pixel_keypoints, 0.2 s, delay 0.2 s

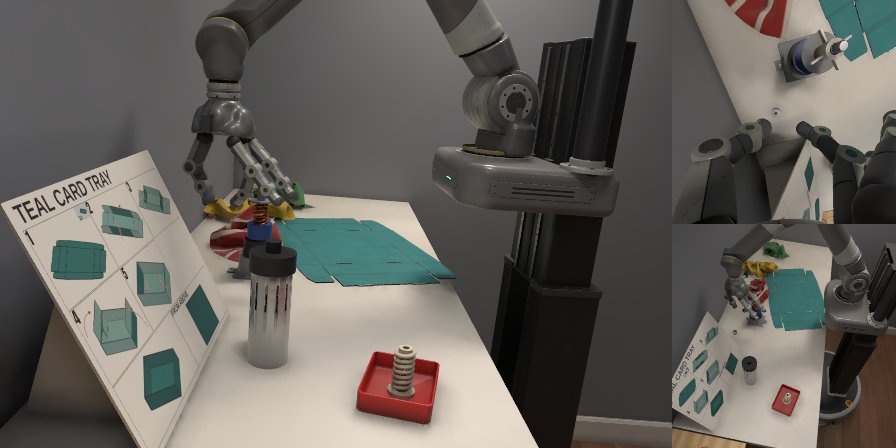R -212 -54 1113, -6 97 24, 95 13 -28, 33, tips 0 -29 175, 30 124 157, 0 27 178, -30 123 159. Camera 405, 8 -97 -24

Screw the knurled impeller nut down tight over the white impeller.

R371430491356523490382528494t500500500i500500500m500500500r500502498
